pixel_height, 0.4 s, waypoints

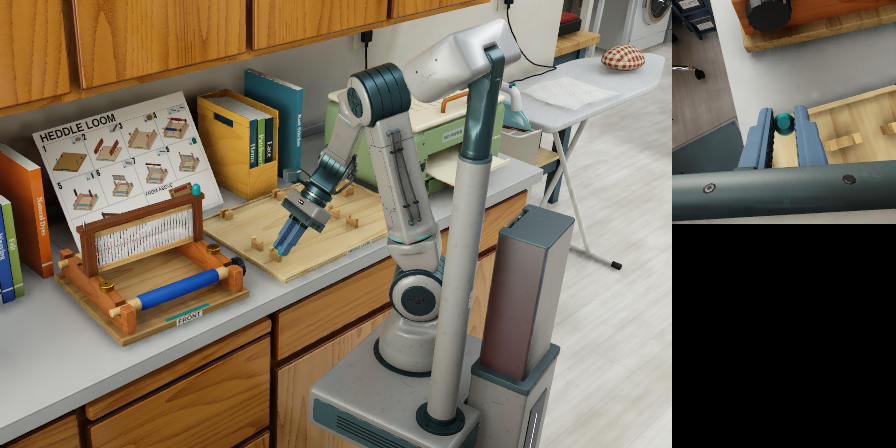R -75 941 1637, -51 79 -33, -55 0 84, 16. Base. Camera 1017, 2 47 88, 100 -5 0

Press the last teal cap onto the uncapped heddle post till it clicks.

R223236134499512501484
